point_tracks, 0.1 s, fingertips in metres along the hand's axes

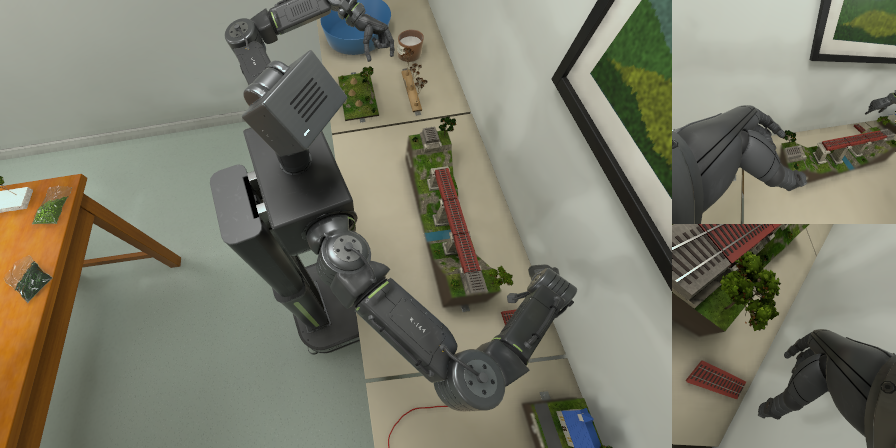R 541 174 885, 44 61 66, 17 -77 61, 47, tips 12 -2 105, 13 80 106, 5 36 62, -8 34 56, -18 33 50. L 132 -503 986, 19 93 32, -98 19 2, 37, tips 12 -6 105, 12 -73 106, 6 -36 62, -9 -33 55, -18 -33 50. Base. Camera 1115, -10 -43 -90
0: (535.7, 264.2, 0.806)
1: (540.0, 299.7, 0.864)
2: (535.0, 277.1, 0.905)
3 thumb: (0.012, -0.002, 0.105)
4 index: (0.013, 0.080, 0.106)
5 middle: (0.005, 0.036, 0.062)
6 ring: (-0.008, 0.034, 0.056)
7 little: (-0.018, 0.033, 0.050)
10: (373.2, 8.3, 0.948)
11: (370.0, 56.1, 0.987)
12: (388.7, 52.2, 0.986)
13 thumb: (0.012, -0.006, 0.105)
14 index: (0.012, -0.073, 0.106)
15 middle: (0.006, -0.036, 0.062)
16 ring: (-0.009, -0.033, 0.055)
17 little: (-0.018, -0.033, 0.050)
base: (0.000, 0.000, 0.000)

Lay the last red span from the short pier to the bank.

0: (523.9, 285.5, 0.845)
1: (537.3, 313.8, 0.901)
2: (529.8, 291.0, 0.941)
10: (373.2, 8.3, 0.948)
11: (370.0, 56.1, 0.987)
12: (388.8, 52.2, 0.986)
14 index: (0.012, -0.073, 0.105)
